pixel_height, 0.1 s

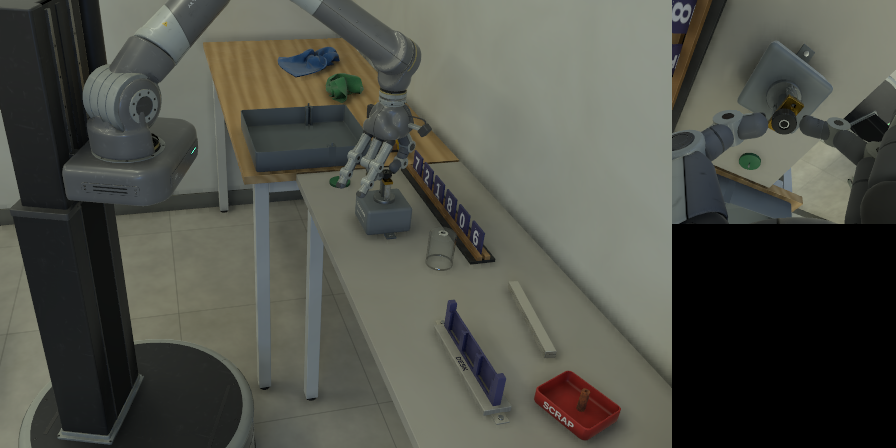R 144 699 1404, 0 100 0, -69 0 -73, 31, tips 0 -28 158, 30 120 161, 0 26 160, -30 119 162. Base. Camera 829, 2 51 86, 100 -4 0

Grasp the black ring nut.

R385173131500449500499t500500500i500505496m500499500r500506495 B500500500
